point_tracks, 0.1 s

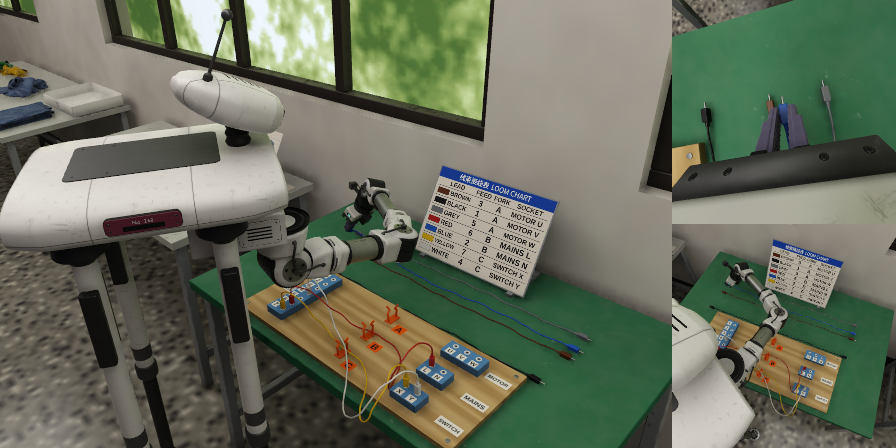R 48 7 2078, -34 54 77, 73 -37 58, 12. Base. Camera 1080, -5 -88 -48
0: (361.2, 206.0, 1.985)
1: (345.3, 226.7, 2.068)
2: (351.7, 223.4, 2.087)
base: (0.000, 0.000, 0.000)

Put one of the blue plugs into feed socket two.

0: (355.2, 200.2, 1.954)
1: (344.2, 225.2, 2.033)
2: (348.3, 223.1, 2.045)
